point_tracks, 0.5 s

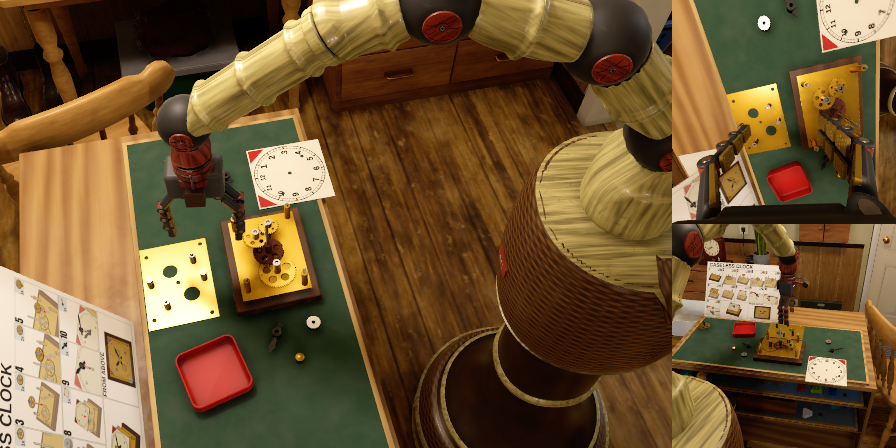R -234 8 1293, -4 57 82, 100 -4 8, 105. Base. Camera 1220, 3 -57 -82
0: (196.4, 186.6, 1.195)
1: (169.1, 228.9, 1.288)
2: (239.4, 225.9, 1.298)
base: (0.000, 0.000, 0.000)

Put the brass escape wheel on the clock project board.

0: (251.6, 151.6, 1.207)
1: (240.1, 194.1, 1.305)
2: (271.7, 195.9, 1.305)
